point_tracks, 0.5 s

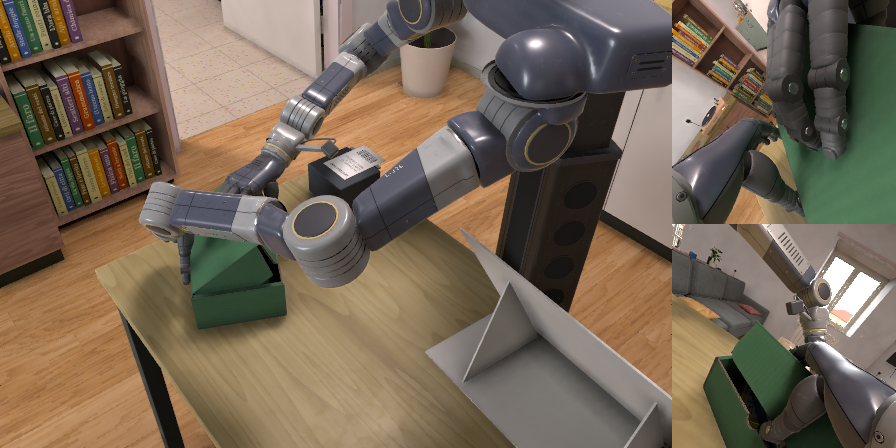R -159 9 1195, -18 95 25, -61 9 -78, 96, tips 16 -10 122, 21 107 123, 4 106 125, -12 107 122, -28 104 102. L -284 61 1217, -6 76 65, 24 64 -73, 96, tips 16 11 123, 21 -98 126, 4 -104 125, -12 -105 122, -28 -103 103. Base. Camera 903, -1 -76 -65
0: (257.9, 164.1, 1.165)
1: (269.9, 225.2, 1.240)
2: (224.2, 231.2, 1.149)
3: (0.016, -0.010, 0.122)
4: (0.021, 0.107, 0.123)
5: (0.004, 0.106, 0.125)
6: (-0.012, 0.107, 0.122)
7: (-0.028, 0.104, 0.102)
10: (176.1, 205.3, 1.139)
11: (184.5, 277.3, 1.175)
12: (180.2, 235.2, 1.259)
13: (0.016, 0.011, 0.123)
14: (0.021, -0.098, 0.126)
15: (0.004, -0.104, 0.125)
16: (-0.012, -0.105, 0.122)
17: (-0.028, -0.103, 0.103)
base: (0.000, 0.000, 0.000)

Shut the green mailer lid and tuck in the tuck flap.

0: (261.5, 176.2, 1.140)
1: (267.3, 226.1, 1.239)
2: (227.9, 243.4, 1.150)
3: (0.011, -0.007, 0.123)
4: (0.021, 0.105, 0.124)
5: (0.004, 0.106, 0.126)
10: (177.0, 204.8, 1.141)
11: (185.3, 276.4, 1.177)
12: (181.1, 235.2, 1.260)
13: (0.017, 0.010, 0.123)
14: (0.021, -0.097, 0.126)
15: (0.004, -0.105, 0.125)
17: (-0.029, -0.103, 0.103)
